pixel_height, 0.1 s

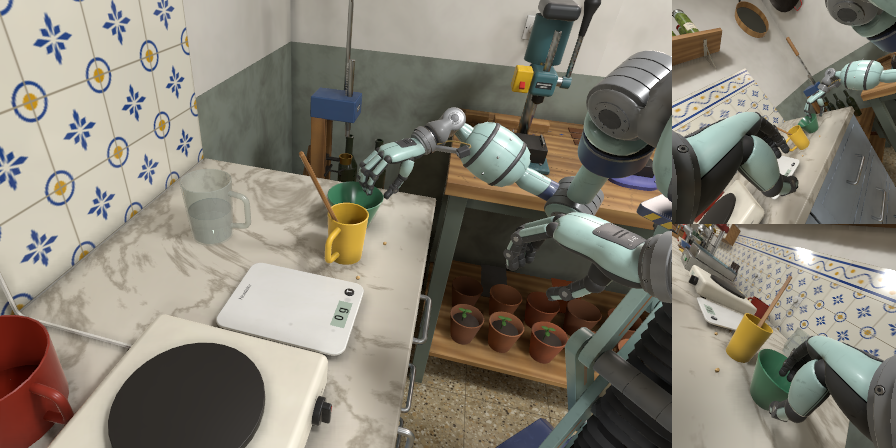R 119 496 863, -39 91 -17, -82 -42 -39, 40, tips 15 19 124, 21 74 125, 4 74 125, -12 75 121. L 270 347 417, -23 91 35, 51 42 -75, 36, tips 15 -21 124, 22 -72 126, 4 -73 126, -12 -73 122. Camera 567, 3 56 83, 100 -5 0

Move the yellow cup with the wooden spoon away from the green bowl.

R383179098499501500501t500500500i500499500m500500500r500500500 L541273220500500500501t500500500i500500500m500500500r500500500
